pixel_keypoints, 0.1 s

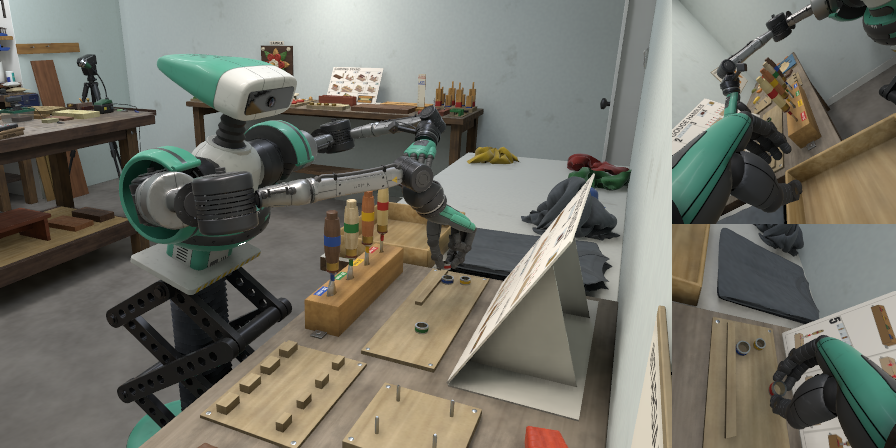R 217 75 1134, 1 95 31, 86 -17 49, 13, tips 15 34 124, 24 63 125, 6 60 124, -9 40 59, -21 40 53. L 184 -90 1446, -13 99 0, 35 5 93, 34, tips 15 -22 125, 21 -71 125, 4 -71 126, -12 -72 122, -27 -74 109. Base. Camera 524, 0 -95 -32

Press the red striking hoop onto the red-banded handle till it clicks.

R599427509592515513599513506t501513496i499491497m500497499r500500499l500501499 L577375500574447498569444503t500500500i500500500m500500500l500500500 B500500500
